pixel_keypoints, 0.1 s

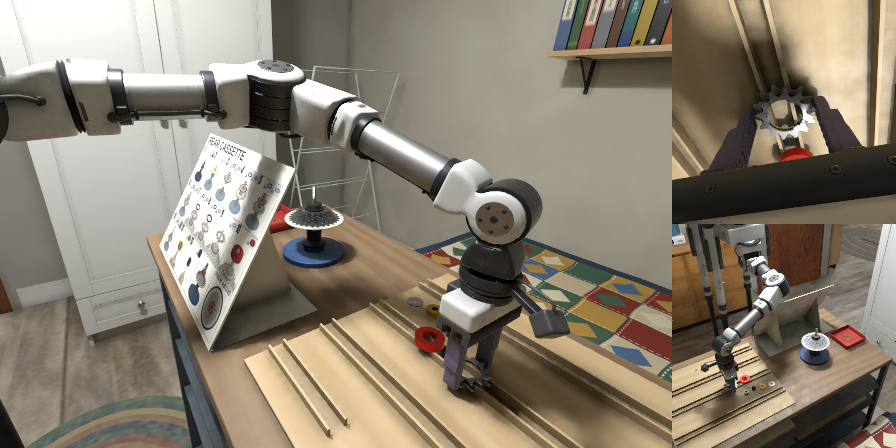R 181 193 458, -3 93 37, -83 19 -53, 60. Base. Camera 377, 3 -93 -38

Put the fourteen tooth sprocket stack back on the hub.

R650586489648685485616716496 B500500500
